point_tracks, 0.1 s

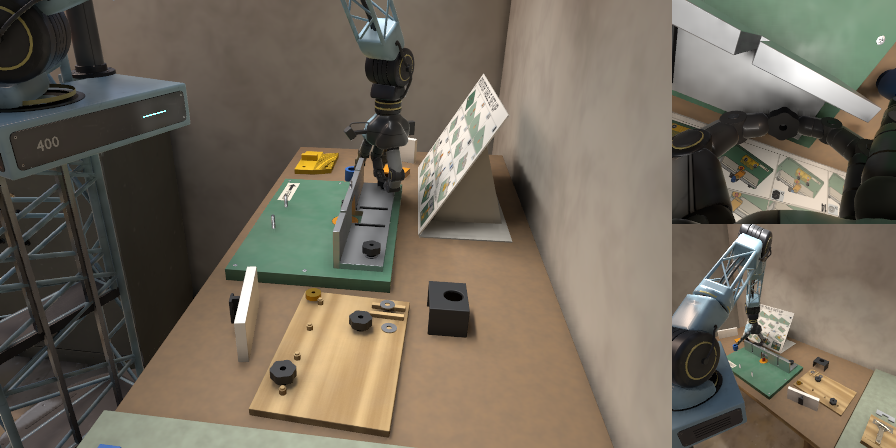R 117 -92 1273, 0 90 44, -26 -43 87, 27, tips 0 -27 157, 30 120 162, 0 23 159, -30 119 162. Base. Camera 518, -1 -90 -44
0: (386.0, 135.5, 1.220)
1: (387.5, 187.9, 1.252)
2: (380.8, 180.8, 1.293)
3: (0.000, -0.027, 0.157)
4: (0.030, 0.120, 0.162)
5: (0.000, 0.023, 0.159)
6: (-0.030, 0.119, 0.162)
base: (0.000, 0.000, 0.000)

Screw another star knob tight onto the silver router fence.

0: (385.9, 135.3, 1.219)
1: (386.4, 186.6, 1.258)
2: (382.0, 181.8, 1.286)
3: (0.000, -0.011, 0.150)
4: (0.030, 0.111, 0.169)
5: (0.000, -0.001, 0.146)
6: (-0.030, 0.110, 0.168)
